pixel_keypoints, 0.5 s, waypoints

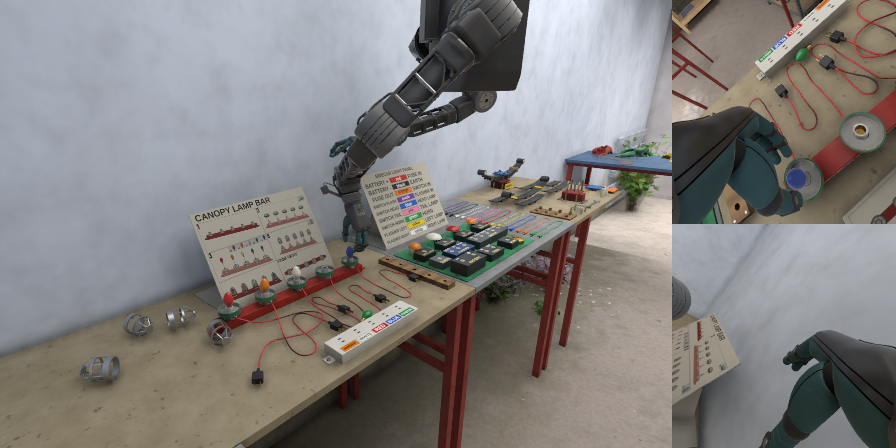R 36 -226 1465, -55 82 15, -80 -47 -36, 96, tips 15 -12 123, 24 106 124, 7 106 125, -10 40 66. L 49 64 1291, -17 81 56, -56 -54 62, 42, tips 15 -18 124, 24 -75 125, 6 -75 126, -10 -40 66. Base. Camera 588, -2 -95 -32

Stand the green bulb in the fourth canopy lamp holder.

R527366500t500500500i500500500m500499500r500500500 L521450479503500457525509471t500501500i500500500m500500500r500500499 B500500500
